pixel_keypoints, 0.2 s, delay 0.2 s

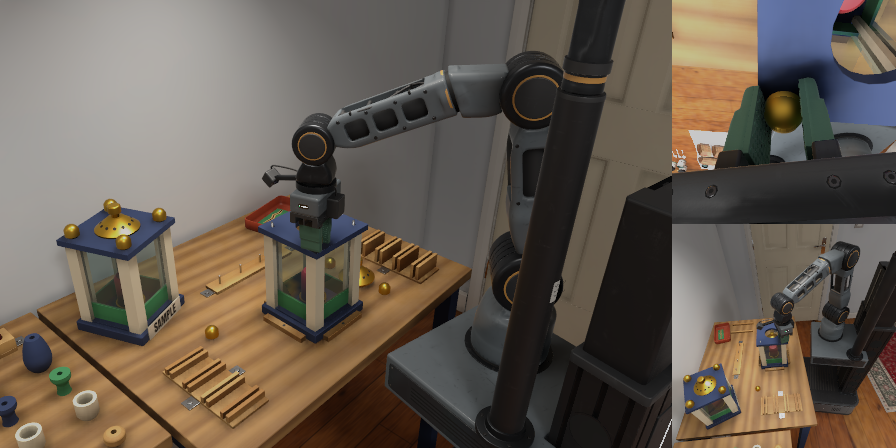R -36 27 1032, -2 88 47, 41 -42 81, 25. Base. Camera 1516, 2 -88 -48

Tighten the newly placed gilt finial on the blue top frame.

R479429500475524511483518489 B500500500
